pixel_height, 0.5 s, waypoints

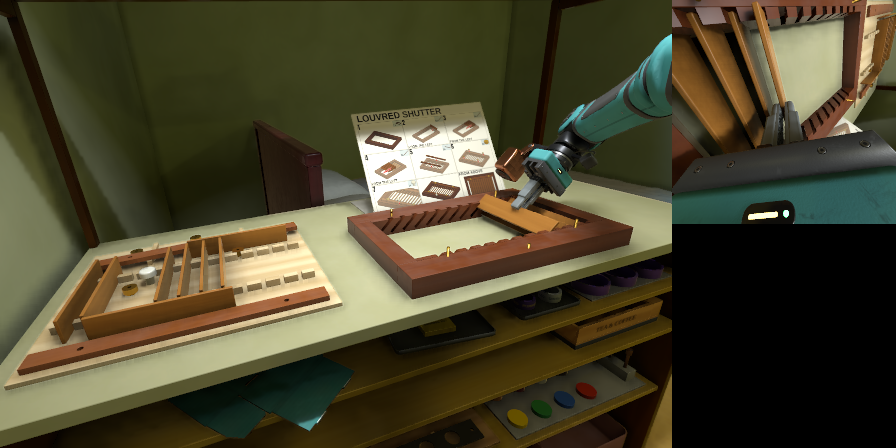R 403 288 769, -67 71 -22, -67 -71 -22, 5. Base. Camera 346, -2 37 93, 100 7 0

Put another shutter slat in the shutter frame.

R511214039500500500495 B500500500
